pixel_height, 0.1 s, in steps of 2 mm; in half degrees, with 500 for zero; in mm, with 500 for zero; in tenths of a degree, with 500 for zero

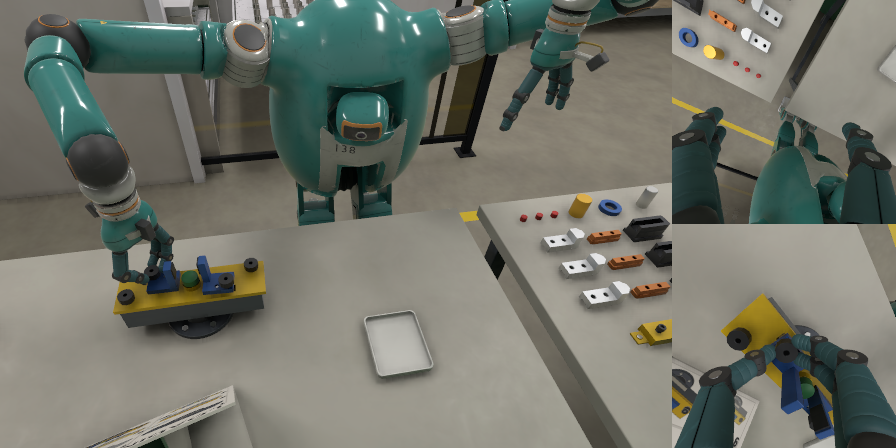R -314 584 469, 0 100 0, 42 0 91, 16, tips 0 -17 144, 12 16 145, -12 17 146. L 369 395 702, 0 100 -1, -81 -1 -59, 126, tips 0 75 145, 12 -74 147, -12 -74 147. Base. Camera 1548, 1 70 71, 100 -2 0

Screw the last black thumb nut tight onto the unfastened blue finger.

R149269482500535500486t500505498i500497499m500496499 L531110576500500500500 B500500500
